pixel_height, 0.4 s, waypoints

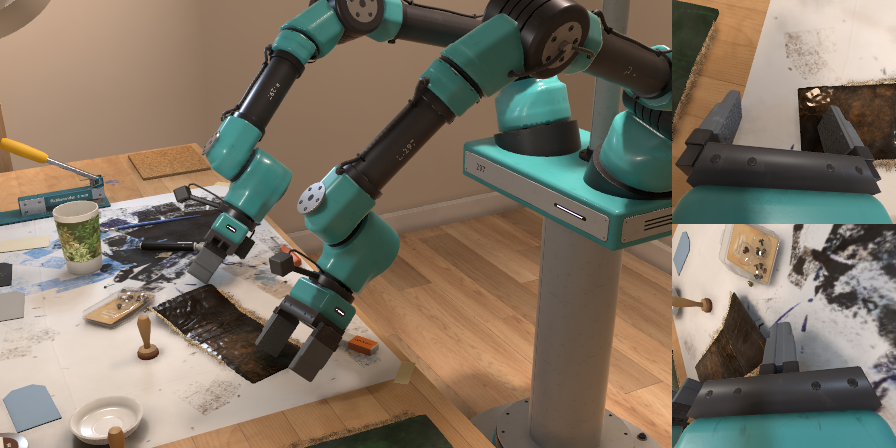R -246 616 1247, -57 69 -45, -20 41 89, 0. L -86 608 969, -58 67 -47, -50 16 85, 94. Camera 645, -1 39 92, 100 3 0

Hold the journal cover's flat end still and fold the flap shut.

R204274030500500499501 L286363023501500499500
